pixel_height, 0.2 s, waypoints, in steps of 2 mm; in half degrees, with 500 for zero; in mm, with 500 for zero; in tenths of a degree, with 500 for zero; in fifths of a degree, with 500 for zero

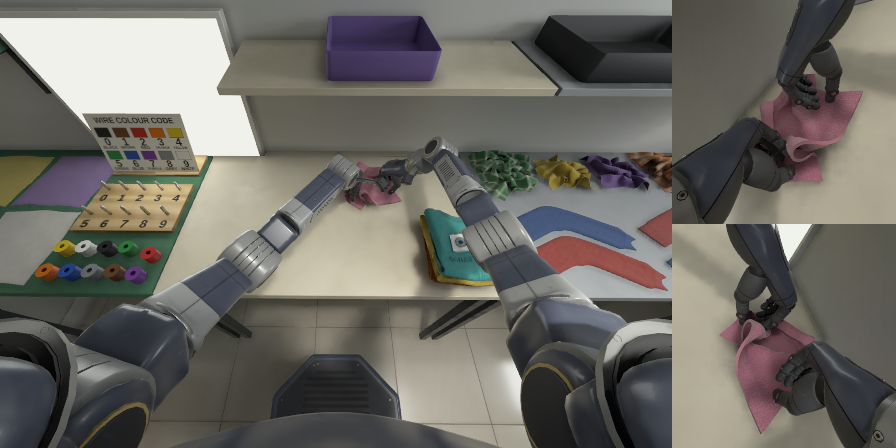R 178 629 586, 0 100 1, -76 -1 65, 10, tips 15 34 125, 21 59 125, 4 59 125, -13 60 121, -27 62 109. L 61 628 557, 0 100 1, -28 1 -96, 10, tips 15 -34 124, 21 -59 126, 4 -60 125, -13 -60 122, -27 -62 109. Base. Head 0 55. Camera 1406, 0 82 57, 100 0 0

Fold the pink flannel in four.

R382191388499499500502t500500500i500501500m501500500 L345198388499513500501t500500500i500500499m500500500r500500499l500500500 B500501500 E500497
